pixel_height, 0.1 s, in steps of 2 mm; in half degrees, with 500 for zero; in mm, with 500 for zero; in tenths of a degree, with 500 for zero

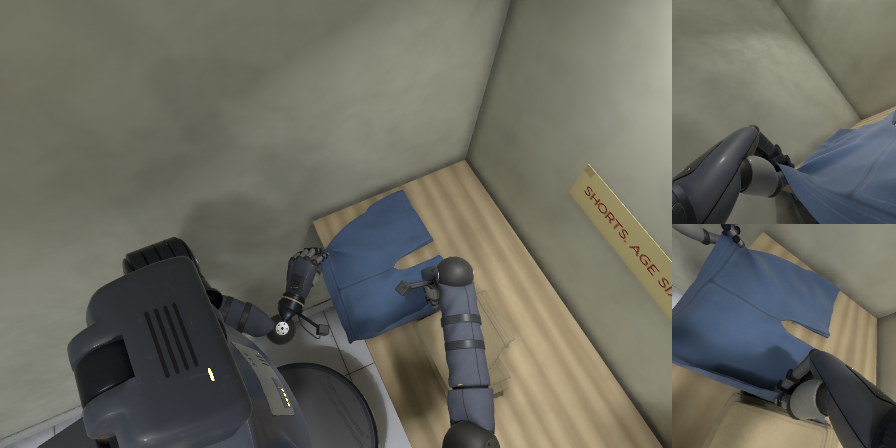R 143 1070 330, 9 91 -40, -18 40 90, 0, tips 14 41 125, 22 50 126, 2 48 126, -13 47 121, -28 49 109. L -128 1086 467, 38 55 74, -12 82 -56, 0, tips 15 -39 125, 21 -52 126, 2 -47 125, -12 -47 122, -27 -49 110. Base. Camera 1916, -8 89 46, 100 9 0

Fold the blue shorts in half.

R434302427512501503500t505537480i497479490m504489494r500500500l500500500 L323255415t505463481i498523489m503509495r500499500l500500500 B500500500
